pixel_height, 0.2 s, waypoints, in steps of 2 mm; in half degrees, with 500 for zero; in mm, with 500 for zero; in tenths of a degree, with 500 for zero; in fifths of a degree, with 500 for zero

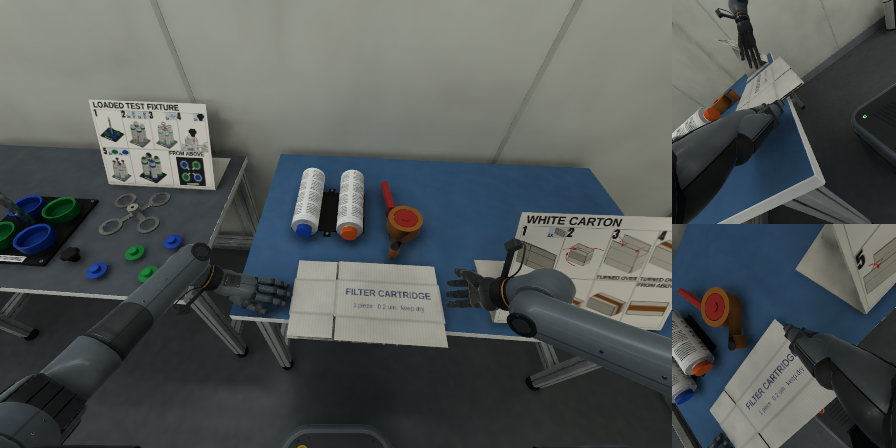R 239 616 321, -90 37 25, 43 85 31, 28, tips 58 103 74, 33 142 97, 6 153 101, -22 142 100. L -231 766 337, 13 99 0, -99 13 -3, 29, tips 58 -103 74, 33 -143 96, 6 -154 101, -22 -144 97. Base. Head 0 50. Camera 1522, 0 77 64, 100 0 0

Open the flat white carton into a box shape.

R437289442500500493499t501500500i500500500m500500500r500503497 L253304377500500500499t500500500i500501501m500501501r500500500 B500500500
